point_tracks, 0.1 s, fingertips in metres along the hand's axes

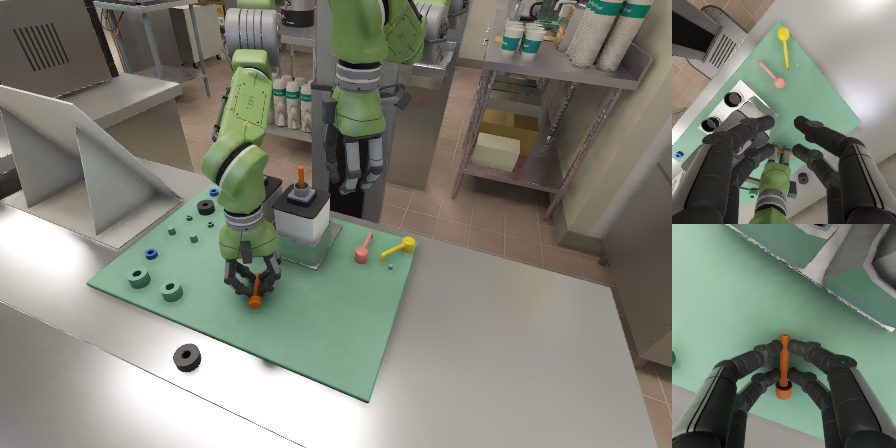R -152 112 640, -3 79 62, 99 -7 14, 4, tips 19 -8 146, 18 11 146, -18 10 147, -18 -11 146. L 23 -74 556, -4 76 64, 39 61 -69, 21, tips 18 18 147, 18 -18 146, -18 -18 147, -18 18 147. Base. Camera 1353, 4 -76 -64
0: (246.7, 233.6, 0.566)
1: (248.6, 282.7, 0.639)
2: (261.3, 281.5, 0.642)
3 thumb: (0.019, -0.008, 0.146)
4 index: (0.018, 0.011, 0.146)
5 middle: (-0.018, 0.010, 0.147)
6 ring: (-0.018, -0.011, 0.146)
10: (354.6, 105.9, 0.478)
11: (354.2, 184.4, 0.542)
12: (343.8, 171.7, 0.570)
13 thumb: (0.018, 0.018, 0.147)
14 index: (0.018, -0.018, 0.146)
15 middle: (-0.018, -0.018, 0.147)
16 ring: (-0.018, 0.018, 0.147)
base: (0.000, 0.000, 0.000)

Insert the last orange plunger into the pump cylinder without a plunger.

0: (245.1, 224.7, 0.553)
1: (248.2, 275.9, 0.626)
2: (259.2, 274.8, 0.629)
3 thumb: (0.019, -0.001, 0.143)
4 index: (0.018, -0.001, 0.141)
5 middle: (-0.018, -0.004, 0.140)
6 ring: (-0.018, 0.003, 0.141)
10: (354.5, 105.7, 0.478)
11: (354.2, 184.3, 0.541)
12: (343.7, 171.5, 0.570)
